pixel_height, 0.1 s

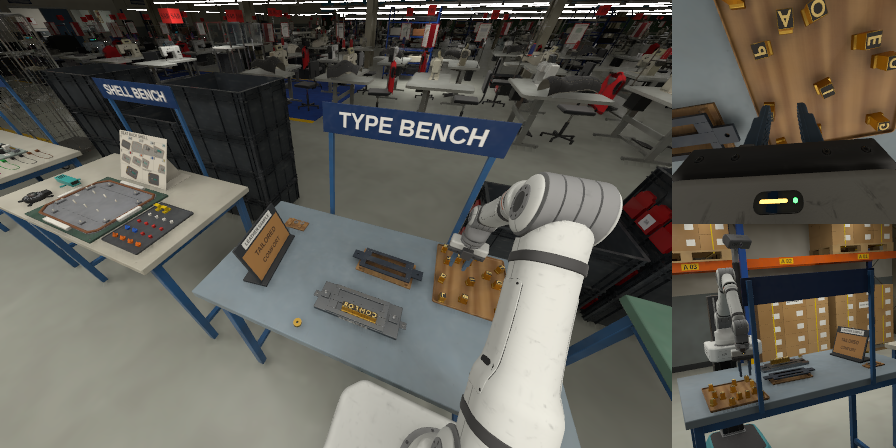R 447 667 516, 0 100 0, 87 0 -50, 32. Base. Head 23 42. Camera 753, 0 67 74, 100 0 0

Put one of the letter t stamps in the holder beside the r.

R467257084500474500500
